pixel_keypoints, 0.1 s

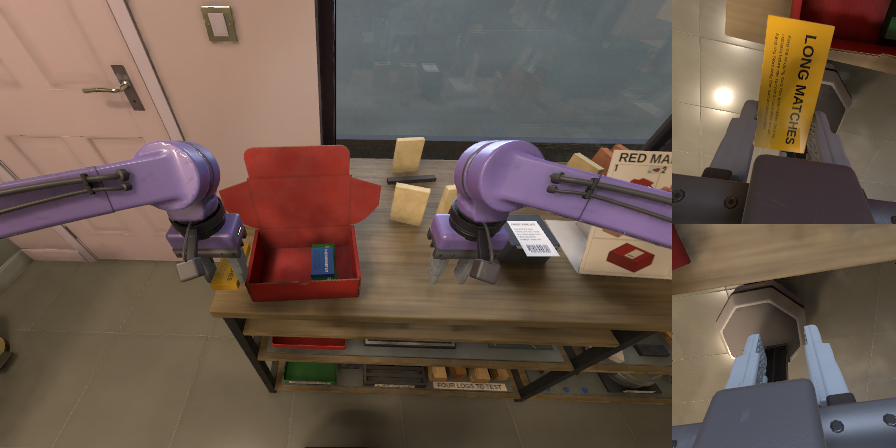R 191 86 488, 0 69 72, 100 0 0, 36. L -190 85 494, 0 69 72, 100 0 0, 44. Base. Head 0 46. Camera 1382, 0 -69 -72

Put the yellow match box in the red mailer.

R627520548 L374518546411583538378583538 B500500500 E500500
